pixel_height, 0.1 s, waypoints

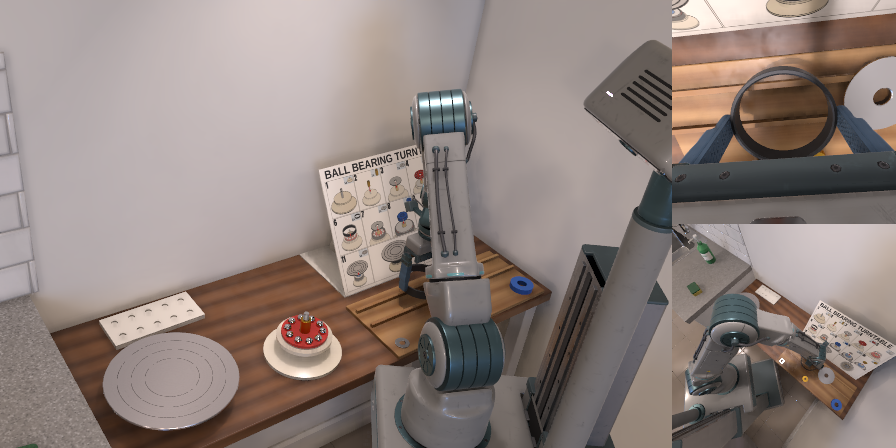R 303 990 1343, 0 100 2, 81 -1 58, 107. Base. Camera 1060, 6 54 84, 99 -10 0

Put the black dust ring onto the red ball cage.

R403265130500500499495 B500500500
